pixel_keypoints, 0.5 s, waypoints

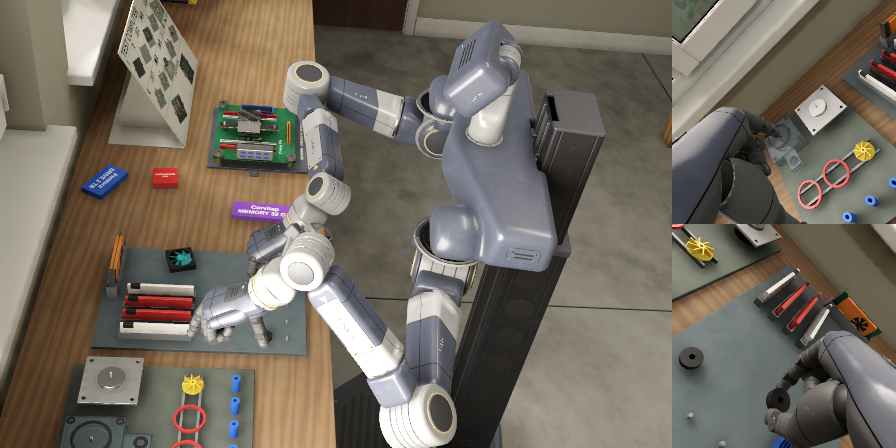R -144 115 1692, -12 74 66, -96 8 -26, 8, tips 15 31 124, 16 63 125, 6 45 63, -10 42 56, -22 42 51. L -176 182 1345, -12 75 66, 99 14 2, 72, tips 15 13 123, 15 -106 123, 6 -43 74, -10 -40 66, -21 -39 59. Base. Camera 1293, 11 -74 -66

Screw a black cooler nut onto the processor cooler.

R421463508422527508414533507t501512496i502488496m500500500r500500500l501499500 L394589500420671500361660500t500500500i500499500m500500500r500500500l501500499 B500500500
